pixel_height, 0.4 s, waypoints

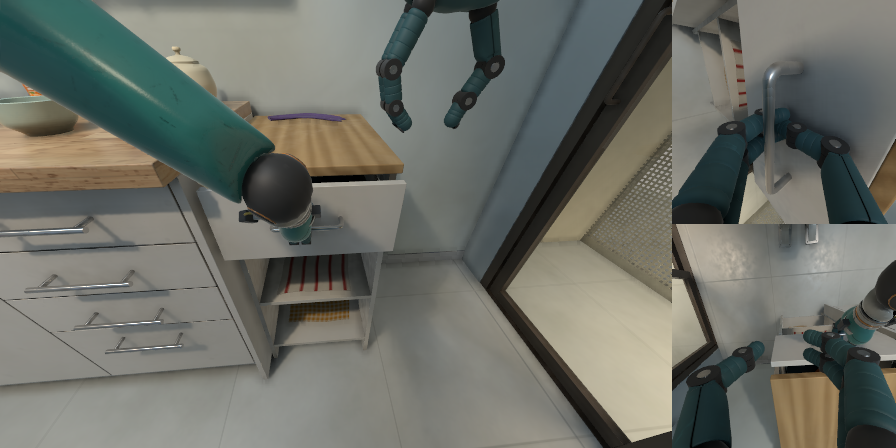R 105 50 280, 0 100 0, -100 0 -6, 43, tips 0 -31 145, 12 29 147, -12 29 147. L -71 277 376, -4 71 70, -5 -70 71, 0, tips 0 -2 141, 12 -2 144, -12 -2 144. Base. Camera 352, 0 59 81, 100 0 0

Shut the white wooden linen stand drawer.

R427112303500500500499t500500500i500500500m500500500 L302218077500500500500t500481486i500519489m500519489 B500500500
